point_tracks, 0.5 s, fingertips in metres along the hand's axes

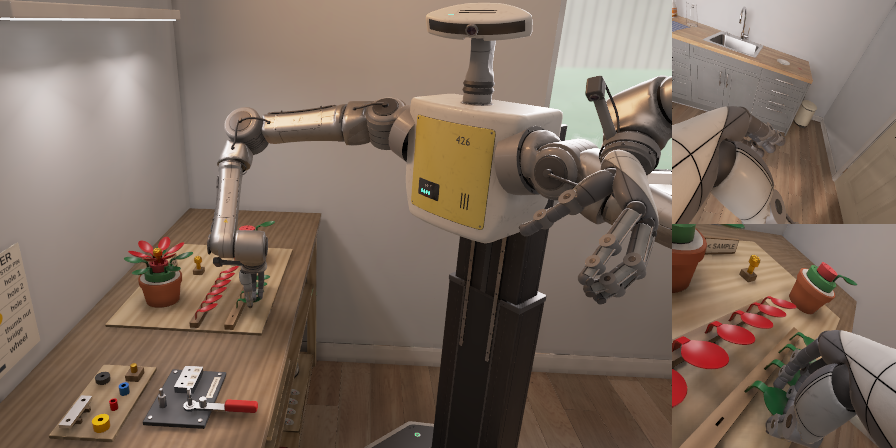R -241 209 1448, -3 94 35, -10 -35 93, 16, tips 15 31 135, 26 77 136, 6 48 125, -12 67 132. L 253 28 591, -78 62 12, -25 -48 84, 104, tips 9 10 133, 25 -112 135, 6 -113 135, -11 -113 131. Base. Camera 785, 2 -93 -37
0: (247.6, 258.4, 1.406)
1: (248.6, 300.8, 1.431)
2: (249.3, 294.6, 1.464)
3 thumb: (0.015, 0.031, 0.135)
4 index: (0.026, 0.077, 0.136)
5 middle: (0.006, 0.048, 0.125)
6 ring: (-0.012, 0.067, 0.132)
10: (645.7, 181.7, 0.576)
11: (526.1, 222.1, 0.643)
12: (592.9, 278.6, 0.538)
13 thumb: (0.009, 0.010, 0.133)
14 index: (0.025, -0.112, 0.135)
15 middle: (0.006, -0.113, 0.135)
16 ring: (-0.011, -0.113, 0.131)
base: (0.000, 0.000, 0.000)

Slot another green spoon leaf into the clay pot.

0: (247.1, 252.1, 1.400)
1: (248.3, 293.5, 1.431)
2: (248.8, 290.0, 1.451)
3 thumb: (0.016, 0.037, 0.134)
4 index: (0.025, 0.075, 0.136)
6 ring: (-0.012, 0.065, 0.131)
10: (645.6, 181.6, 0.576)
11: (526.0, 222.0, 0.643)
12: (592.8, 278.4, 0.539)
